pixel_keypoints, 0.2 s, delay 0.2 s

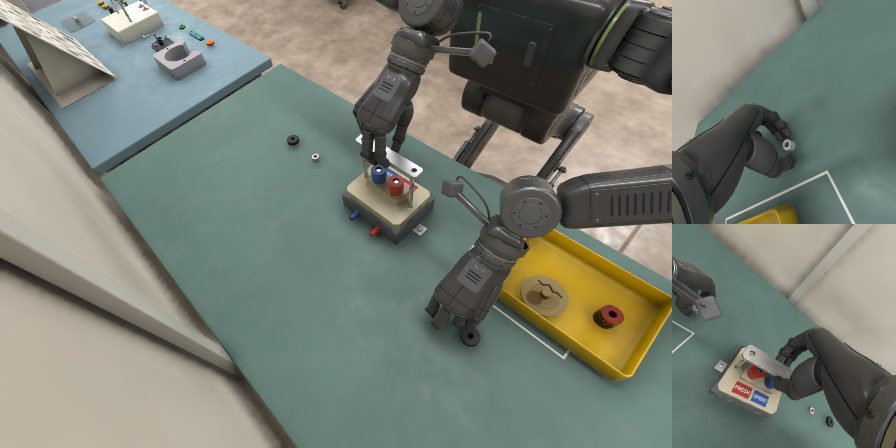R 91 -122 600, 13 54 83, -72 63 -30, 19, tips 14 29 124, 24 63 125, 7 63 125, -10 43 56, -22 42 51. L 193 139 592, 13 54 83, 71 -63 30, 28, tips 15 -25 124, 23 -68 125, 7 -68 125, -10 -40 66, -22 -39 59. Base. Camera 606, -13 -55 -83

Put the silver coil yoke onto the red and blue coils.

R552307501556389496548401504t503521493i498489496m499489495r500500500l500500500 L622575501620604502601636499t500500500i500500500m500500500r499500500l500500499 B500500500
